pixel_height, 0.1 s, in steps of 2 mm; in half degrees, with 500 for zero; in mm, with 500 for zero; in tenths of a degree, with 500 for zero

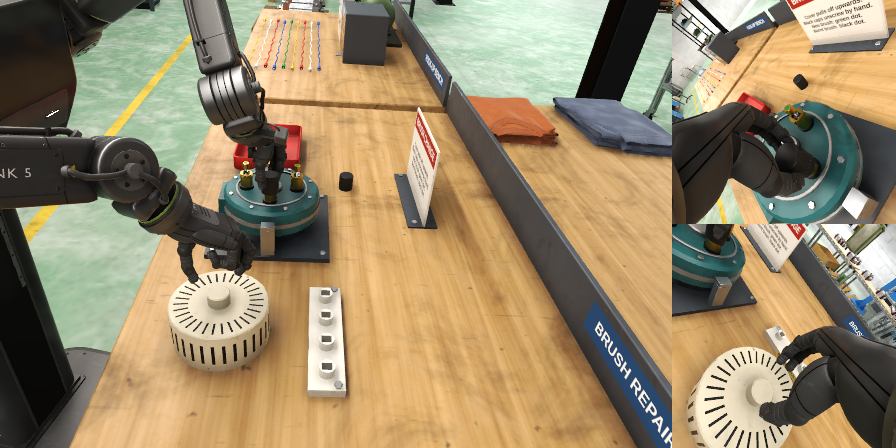R -131 436 515, 0 100 0, 91 0 41, 46, tips 12 10 104, 20 68 105, 6 69 105, -9 33 56, -18 32 50. L -86 424 755, 0 100 1, -33 1 -94, 28, tips 11 -17 104, 20 -57 106, 5 -59 105, -8 -34 55, -18 -32 50. Base. Camera 1435, 4 56 83, 100 -7 0

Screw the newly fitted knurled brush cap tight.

R215269499t500500500i500500500m500500500r500500500l500500500 L268177506499502500497t501501500i500505500m500504500l500500500 B500500500
